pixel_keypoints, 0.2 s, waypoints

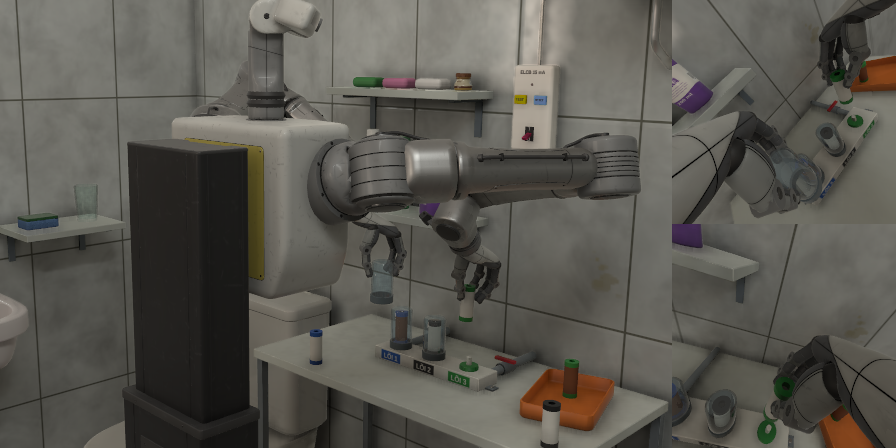R 280 148 1776, -16 88 45, 83 -12 54, 19, tips 16 35 133, 27 70 135, 6 72 135, -11 65 132. L 104 105 1879, -1 98 19, -91 7 -42, 43, tips 14 -21 134, 25 -81 135, 7 -80 134, -11 -76 132. Base. Camera 1458, 1 -98 -19

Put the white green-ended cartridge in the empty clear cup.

R647554503630628506639624501t505538481i494474489m500484494 L546490500535568502554565498t498482496i498512498m500506498
